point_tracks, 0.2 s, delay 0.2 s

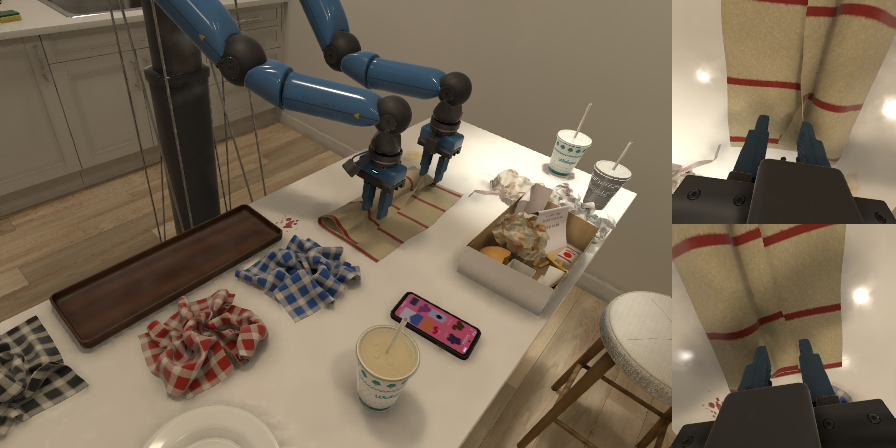R 87 -35 973, -9 77 63, 72 48 -49, 32. L 244 -129 1112, -9 77 63, -73 -48 49, 32. Base. Camera 1560, 9 -77 -63
0: (382.4, 161.1, 0.898)
1: (365.1, 202.0, 0.986)
2: (383.0, 212.9, 0.960)
10: (441.9, 130.2, 1.037)
11: (421.9, 168.5, 1.125)
12: (438.9, 177.2, 1.099)
base: (0.000, 0.000, 0.000)

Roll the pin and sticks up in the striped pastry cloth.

0: (379.0, 147.4, 0.890)
1: (355.6, 186.5, 0.987)
2: (386.4, 204.6, 0.943)
10: (439.3, 118.1, 1.029)
11: (413.1, 154.7, 1.127)
12: (443.3, 169.6, 1.081)
